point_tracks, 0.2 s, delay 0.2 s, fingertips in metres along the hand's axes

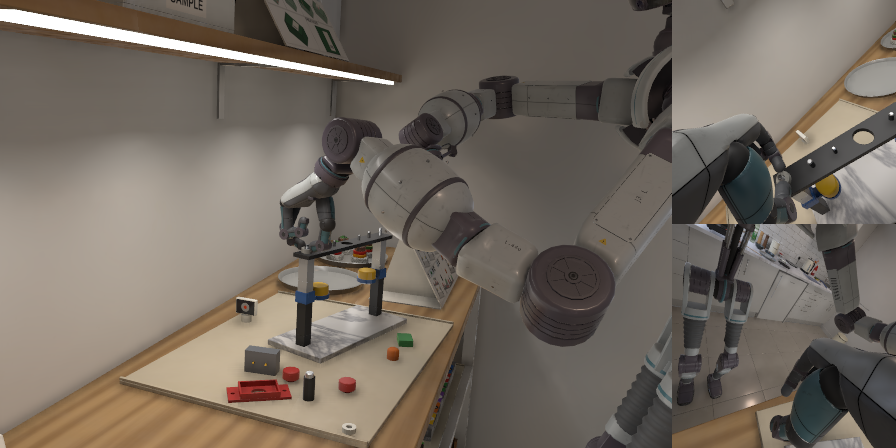R 265 22 1501, -6 98 19, 45 20 -87, 17, tips 22 32 153, 23 84 154, 9 54 92. L -61 54 1247, -4 98 18, 81 14 -57, 5, tips 24 -38 133, 27 -74 135, 9 -54 84. Base. Camera 1327, 5 -98 -19
0: (452.1, 182.0, 1.478)
1: (442.8, 230.9, 1.517)
2: (452.3, 234.2, 1.485)
3 thumb: (0.022, 0.032, 0.153)
4 index: (0.023, 0.084, 0.154)
5 middle: (0.009, 0.054, 0.092)
10: (305.9, 189.6, 1.226)
11: (309.0, 251.5, 1.240)
12: (298.9, 249.4, 1.255)
13 thumb: (0.024, -0.038, 0.133)
14 index: (0.027, -0.074, 0.135)
15 middle: (0.009, -0.054, 0.084)
base: (0.000, 0.000, 0.000)

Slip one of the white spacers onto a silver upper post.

0: (452.2, 181.9, 1.478)
1: (442.9, 230.9, 1.517)
2: (452.3, 234.2, 1.485)
4 index: (0.023, 0.085, 0.154)
10: (305.5, 190.6, 1.226)
11: (309.0, 252.4, 1.241)
12: (299.3, 250.5, 1.255)
